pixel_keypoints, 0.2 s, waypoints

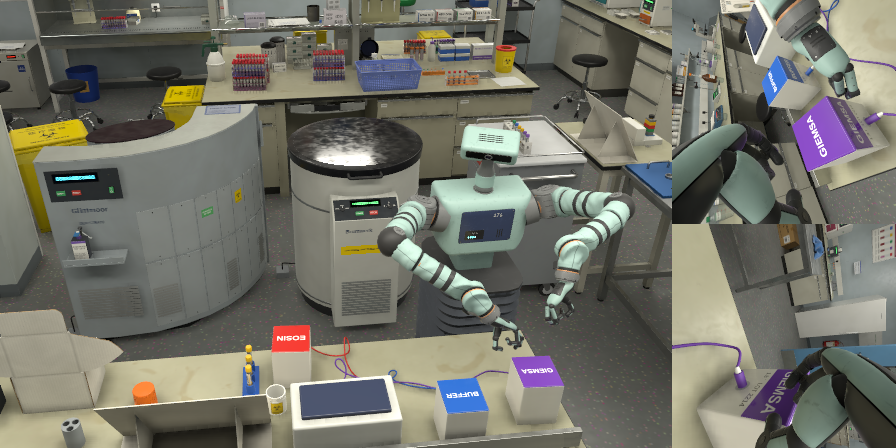R 514 379 1889, 9 100 0, 99 -9 14, 19, tips 14 17 90, 14 62 91, 5 36 62. L 642 276 1793, 37 91 20, 83 -42 37, 19, tips 13 -17 90, 14 -62 92, 5 -37 62. Base. Camera 1427, -1 -87 -50

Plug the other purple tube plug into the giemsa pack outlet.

R662616488657678488673675489t500500500i500500500m500500500 L711588500730638501719650499t500500500i500499500m501500500 B500500500
